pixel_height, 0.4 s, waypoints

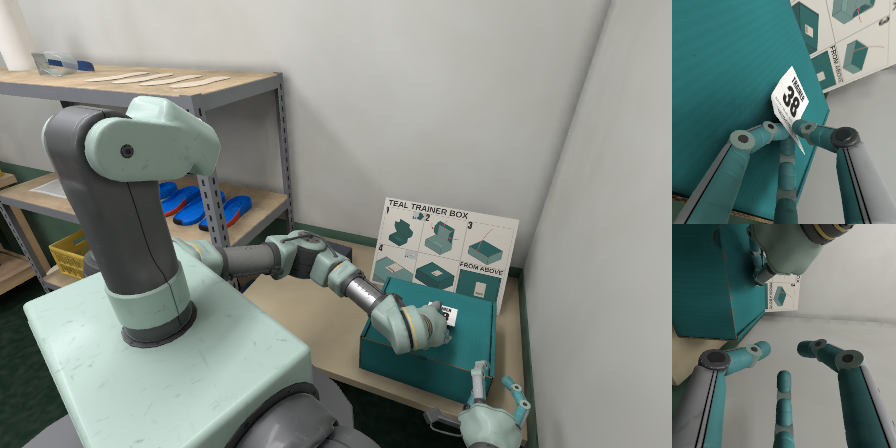R 286 586 422, 39 6 92, 45 -88 -13, 36, tips 0 -26 146, 23 13 146, -23 13 146. L 245 654 619, 50 61 62, 23 -78 58, 5, tips 0 19 147, 6 2 144, -5 2 145. Base. Camera 800, 0 51 86, 100 1 0

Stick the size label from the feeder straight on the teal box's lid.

R490378214500500500499t500500500i500500500m499500500 L437325146500500500509t500510499i488502493m513503492 B500500500
